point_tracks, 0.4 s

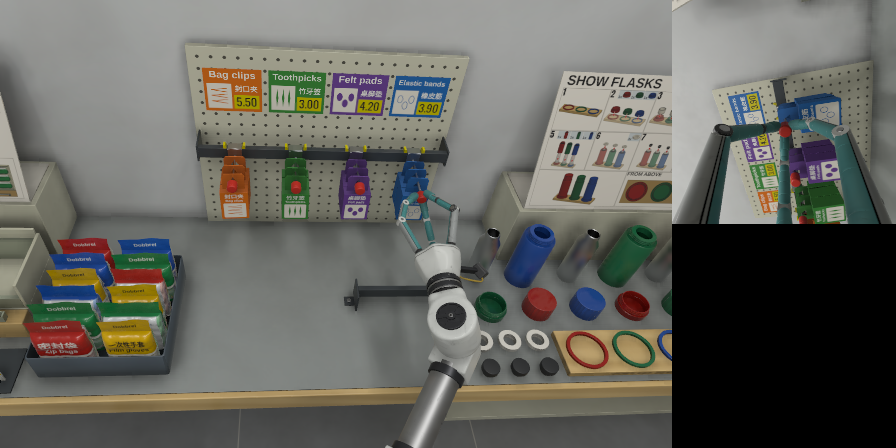R 170 -51 1011, -7 -74 67, -71 51 50, 13, tips 0 -11 198, 12 7 199, -10 7 199. Base. Camera 925, 9 -69 -72
0: (432.7, 244.0, 0.931)
1: (427.5, 192.9, 1.003)
2: (414.5, 201.6, 1.019)
3: (0.000, -0.011, 0.198)
4: (0.012, 0.007, 0.199)
5: (-0.010, 0.007, 0.199)
base: (0.000, 0.000, 0.000)

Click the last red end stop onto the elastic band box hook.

0: (431.2, 238.8, 0.939)
1: (427.8, 187.3, 1.009)
2: (411.8, 198.1, 1.029)
3: (0.000, 0.008, 0.190)
4: (-0.019, -0.009, 0.183)
5: (0.019, -0.009, 0.184)
